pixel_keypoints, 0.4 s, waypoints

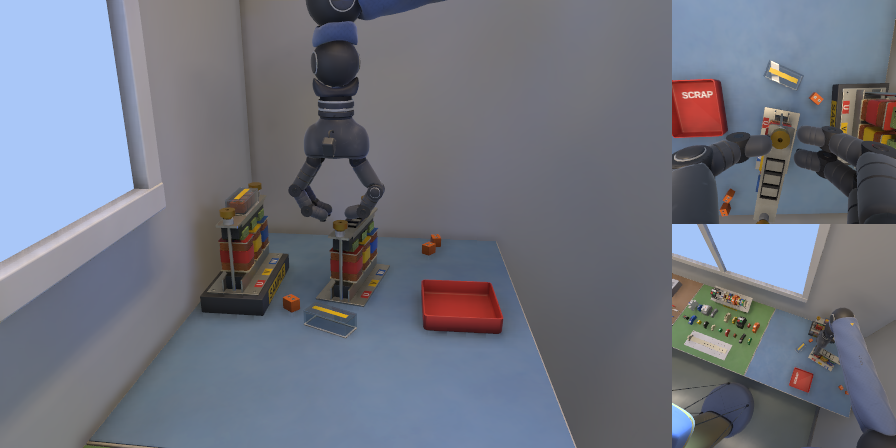R 2 -12 941, 1 94 33, -98 -6 21, 26, tips 0 -25 158, 15 24 160, -15 23 160. Base. Camera 1322, -1 -94 -34

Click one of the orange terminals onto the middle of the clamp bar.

R483388487495487498473491477t500500500i500500500m500501501 B500500500
